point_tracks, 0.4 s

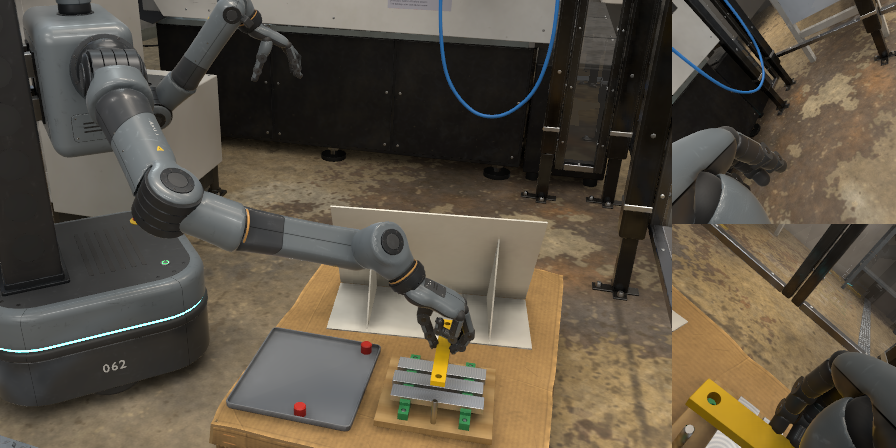R 190 207 1265, 6 90 43, 98 4 -21, 18, tips 17 30 123, 25 64 124, 6 64 124, -14 42 57. L -154 -388 1863, -1 90 43, -89 19 -41, 96, tips 17 13 122, 29 -106 123, 6 -107 125, -18 -107 121. Base. Camera 1000, 1 -90 -43
0: (443.7, 281.3, 1.214)
1: (432.3, 339.7, 1.269)
2: (453.9, 341.3, 1.261)
3: (0.017, 0.030, 0.123)
4: (0.025, 0.064, 0.124)
5: (0.006, 0.064, 0.124)
6: (-0.014, 0.042, 0.057)
10: (274.3, 26.2, 1.811)
11: (254.6, 75.7, 1.839)
12: (296.1, 71.1, 1.887)
13: (0.017, 0.013, 0.122)
14: (0.029, -0.106, 0.123)
15: (0.006, -0.107, 0.125)
16: (-0.018, -0.107, 0.121)
base: (0.000, 0.000, 0.000)

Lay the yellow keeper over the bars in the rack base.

0: (443.0, 285.7, 1.217)
1: (436.1, 344.2, 1.271)
2: (449.2, 345.2, 1.266)
3: (0.021, 0.061, 0.110)
4: (0.024, 0.047, 0.118)
5: (0.006, 0.049, 0.117)
6: (-0.013, 0.042, 0.057)
10: (274.3, 26.2, 1.811)
11: (254.5, 75.7, 1.839)
12: (296.0, 71.1, 1.887)
